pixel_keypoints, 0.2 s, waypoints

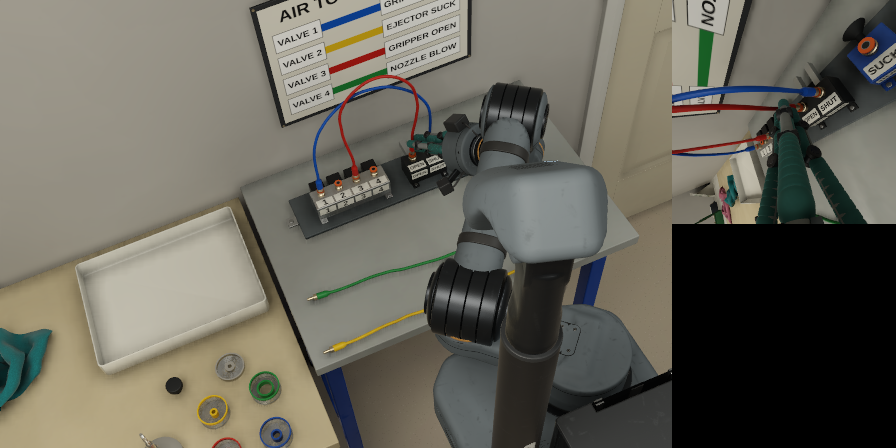R 167 -165 1688, -53 -15 84, 85 -17 51, 7. Base. Camera 1403, -13 -57 -81

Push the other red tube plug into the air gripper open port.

R616391507575386508584385506 B500501500
